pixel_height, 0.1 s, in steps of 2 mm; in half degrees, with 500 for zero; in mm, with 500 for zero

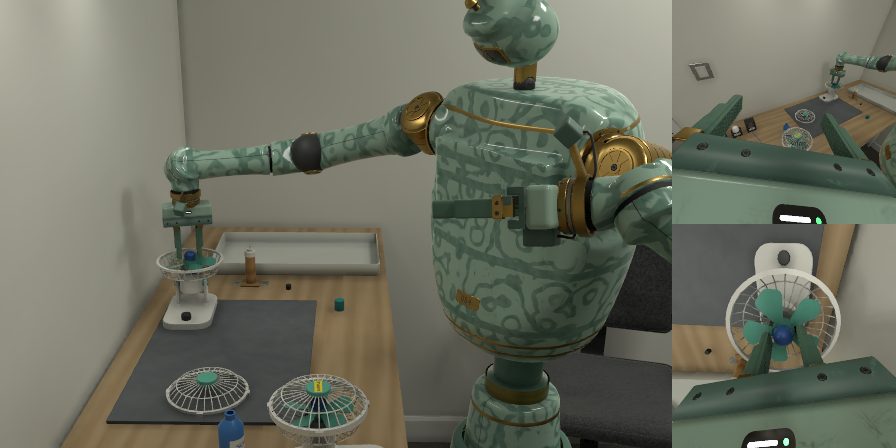R -344 627 1680, 0 100 0, -97 0 -26, 35. L 154 272 882, -86 17 49, 52 24 82, 110. Camera 1579, 0 31 95, 100 0 0

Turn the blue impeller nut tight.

R188252476500442500505 L462208653500500500500
